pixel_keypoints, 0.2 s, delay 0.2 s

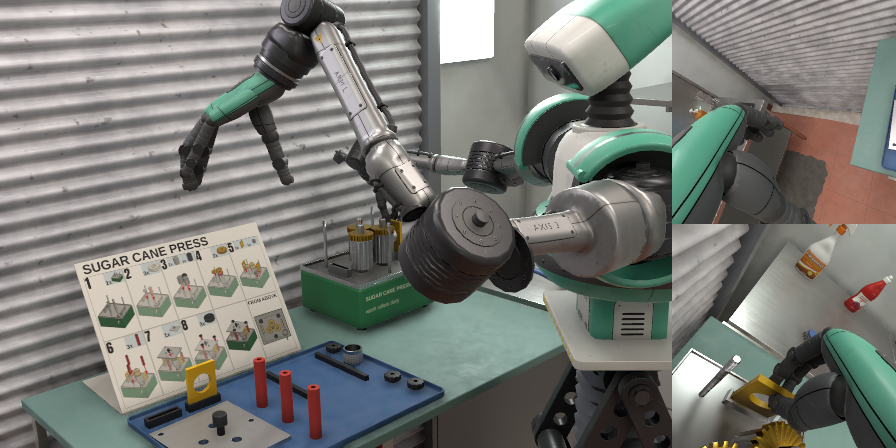R 140 -7 2031, 7 95 30, 77 -24 59, 3, tips 15 37 124, 24 55 125, 6 55 125, -10 43 55, -22 42 51. L -122 -60 1041, 4 96 27, 100 -2 -9, 96, tips 15 12 123, 21 -106 124, 4 -106 125, -13 -107 122, -28 -104 102. Base. Camera 739, -4 -96 -26

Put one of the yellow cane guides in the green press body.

R553427501553498502558496500t502514495i498491496m499493497r500500500l500500500 L397286500 B500500500
